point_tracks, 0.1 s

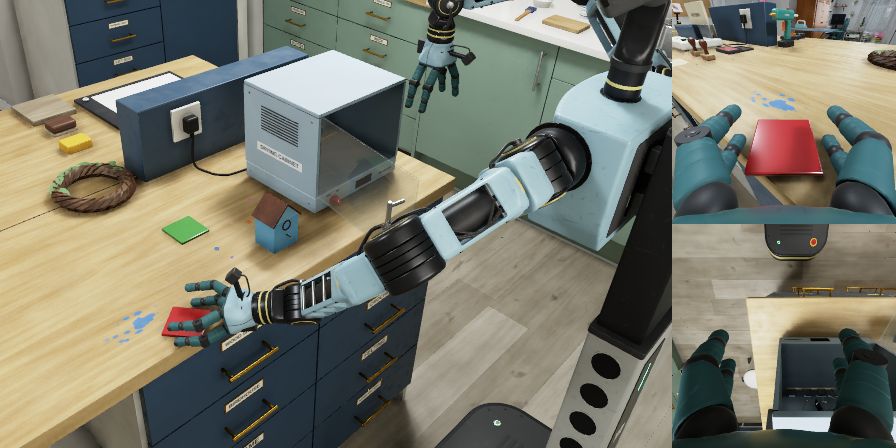R 223 -293 1552, -4 83 56, -67 40 -63, 112, tips 19 -66 131, 19 66 131, -19 66 131, -19 -66 131. L -274 165 1241, -98 10 18, 9 -57 82, 89, tips 19 53 131, 19 -53 131, -19 -52 131, -19 53 131. Camera 889, 5 -82 -57
0: (438.3, 44.6, 1.485)
1: (447.9, 87.7, 1.594)
2: (414.7, 103.7, 1.511)
3: (0.019, -0.066, 0.131)
4: (0.019, 0.066, 0.131)
5: (-0.019, 0.066, 0.131)
6: (-0.019, -0.066, 0.131)
10: (248.3, 307.9, 1.219)
11: (193.8, 293.5, 1.285)
12: (177.4, 333.7, 1.196)
13: (0.019, 0.053, 0.131)
14: (0.019, -0.053, 0.131)
15: (-0.019, -0.052, 0.131)
16: (-0.019, 0.053, 0.131)

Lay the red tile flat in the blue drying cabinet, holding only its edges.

0: (438.0, 44.7, 1.485)
1: (447.7, 87.7, 1.594)
2: (414.5, 103.7, 1.511)
10: (248.2, 309.1, 1.219)
11: (193.1, 296.3, 1.282)
12: (178.2, 333.0, 1.200)
13: (0.019, 0.048, 0.132)
14: (0.019, -0.048, 0.132)
15: (-0.019, -0.047, 0.132)
16: (-0.019, 0.047, 0.132)
